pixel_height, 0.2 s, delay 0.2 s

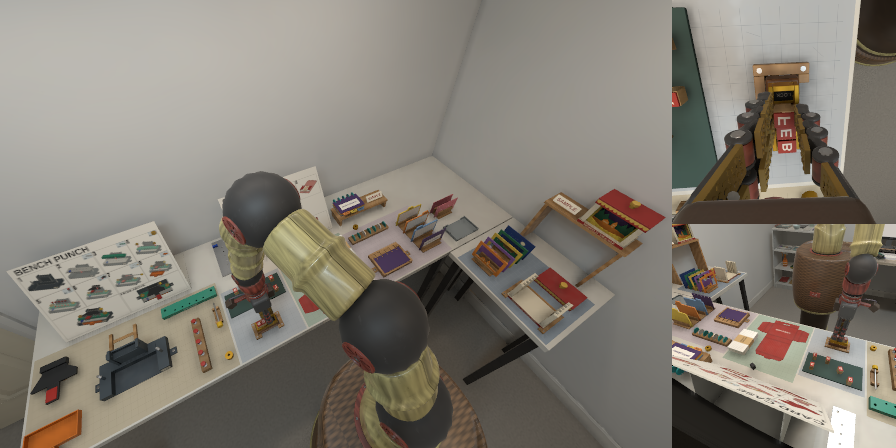R -235 939 374, 2 100 -6, 50 -6 -87, 19. Camera 1007, 0 76 65, 100 0 0

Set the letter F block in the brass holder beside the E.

R267317061504500502495
